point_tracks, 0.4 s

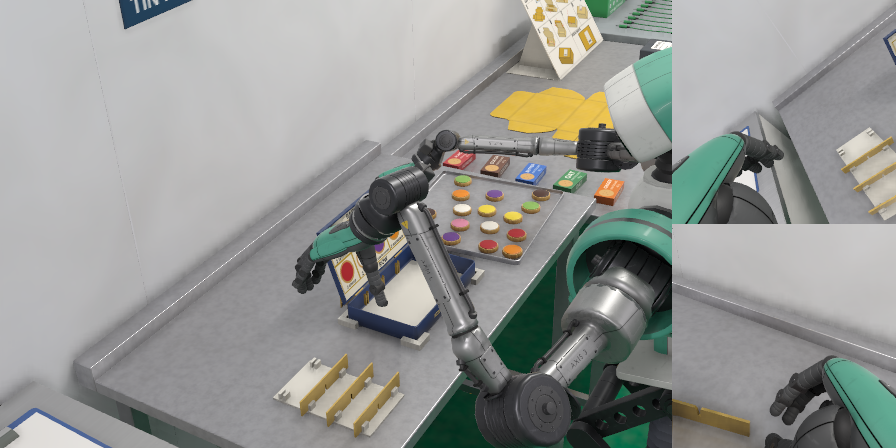R 111 -19 2073, -20 98 7, -91 -21 35, 15, tips 15 32 124, 23 62 126, 6 61 125, -10 40 66, -21 39 59. L 15 95 1336, 7 86 50, 84 22 -49, 96, tips 15 12 123, 21 -106 124, 4 -106 125, -13 -107 122, -28 -104 102. Base. Camera 1089, -7 -86 -50
0: (394.7, 163.0, 2.064)
1: (390.9, 216.3, 2.067)
2: (376.7, 213.0, 2.079)
3: (0.015, 0.032, 0.124)
4: (0.023, 0.062, 0.126)
5: (0.006, 0.061, 0.125)
6: (-0.010, 0.040, 0.066)
7: (-0.021, 0.039, 0.059)
10: (339.8, 217.1, 1.276)
11: (379.6, 297.8, 1.307)
12: (312.6, 278.0, 1.364)
13: (0.015, 0.012, 0.123)
14: (0.021, -0.106, 0.124)
15: (0.004, -0.106, 0.125)
16: (-0.013, -0.107, 0.122)
17: (-0.028, -0.104, 0.102)
base: (0.000, 0.000, 0.000)

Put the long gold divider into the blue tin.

0: (388.0, 175.9, 2.047)
1: (384.3, 229.6, 2.049)
2: (369.9, 226.3, 2.062)
4: (0.024, 0.062, 0.125)
5: (0.006, 0.062, 0.125)
7: (-0.022, 0.040, 0.060)
10: (339.6, 217.2, 1.276)
11: (379.5, 298.0, 1.307)
12: (312.5, 278.1, 1.364)
